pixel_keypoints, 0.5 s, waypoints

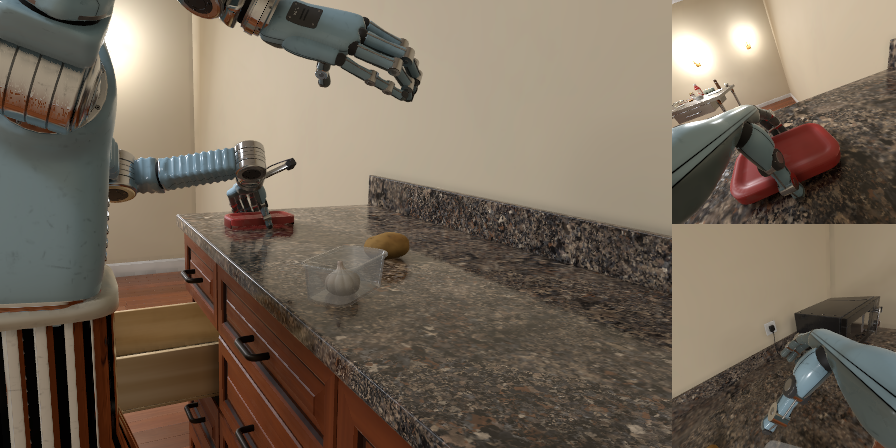R 43 -204 798, 28 51 81, 92 12 -39, 108, tips 16 23 126, 25 155 127, 7 155 127, -11 156 122, -28 156 103. L -192 -17 1442, 28 89 37, 44 22 -87, 96, tips 16 -33 129, 24 -146 128, 7 -145 127, -12 -144 122, -27 -152 106. Camera 1182, 3 -98 -19

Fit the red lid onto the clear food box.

R507179500 L409424500431496503418482497t499499500i500502500m500501500r500501500l500499500
